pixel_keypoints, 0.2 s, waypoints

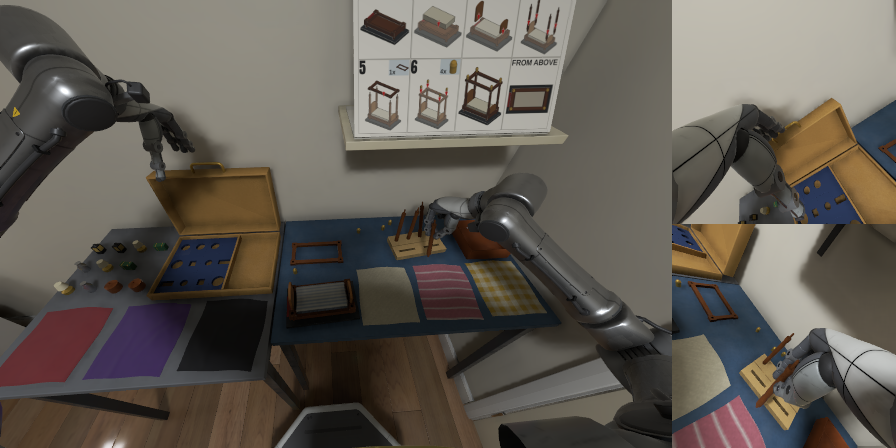R 281 25 649, -1 68 73, -51 -63 58, 0, tips 17 42 133, 26 61 137, 6 52 132, -11 47 60. L -357 -143 508, 0 71 71, 7 71 -71, 104, tips 9 10 133, 25 -112 135, 7 -113 135, -11 -113 131. Base. Head -4 45. Camera 631, 0 -71 -71

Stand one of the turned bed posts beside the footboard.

R600466477589518480583511478t500516494i496483494m500500501r500500500 L308316500 B500500500
